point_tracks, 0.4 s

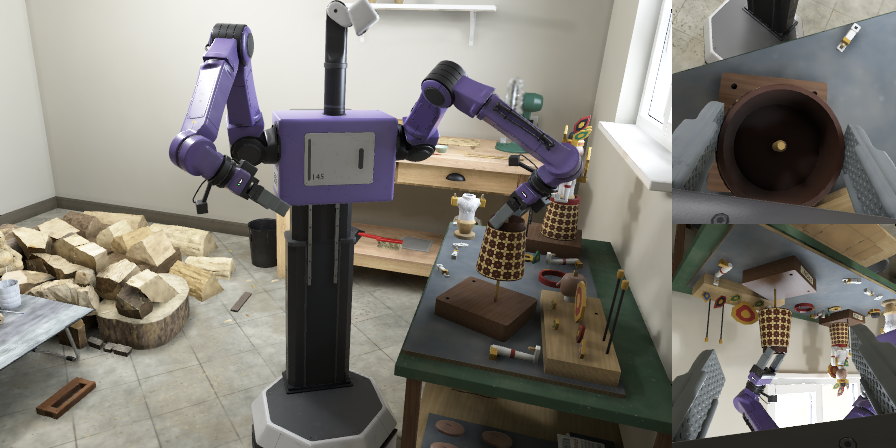R -137 -42 1189, 74 49 47, -44 -18 88, 94. L 440 -14 1389, -43 62 66, 72 -21 66, 86. Base. Camera 750, 3 -94 -34
0: (228.1, 175.3, 1.133)
1: (282.2, 207.9, 1.139)
2: (264.8, 200.3, 1.239)
10: (536.5, 186.8, 1.310)
11: (515.3, 213.4, 1.424)
12: (494.3, 221.6, 1.354)
base: (0.000, 0.000, 0.000)

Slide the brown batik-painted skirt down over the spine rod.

0: (228.0, 175.4, 1.133)
1: (282.1, 208.0, 1.139)
2: (264.7, 200.3, 1.239)
10: (531.8, 216.1, 1.337)
11: (510.3, 240.3, 1.448)
12: (491.5, 248.8, 1.385)
